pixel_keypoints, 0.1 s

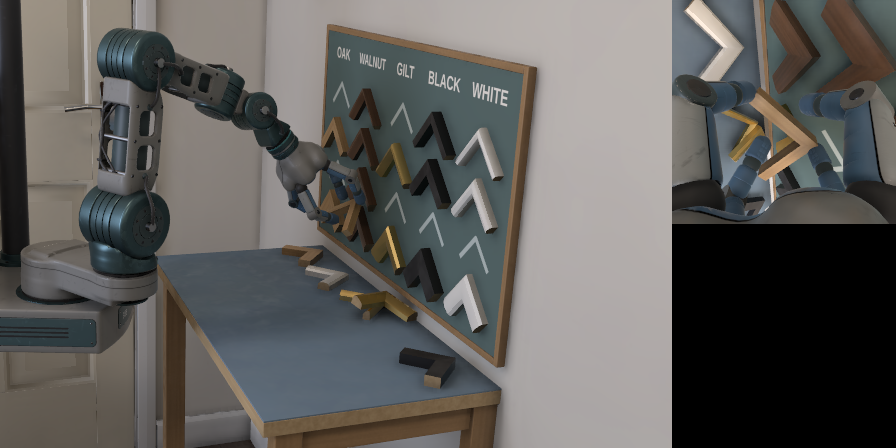R 2 -36 1848, 60 66 45, 76 -30 -57, 84, tips 0 -51 157, 34 0 154, 0 53 158, -34 0 154. Base. Camera 641, 5 -96 -27

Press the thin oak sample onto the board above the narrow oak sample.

R452387518479453516510427519t500512498i500500500m500480496r500500500 B500500500
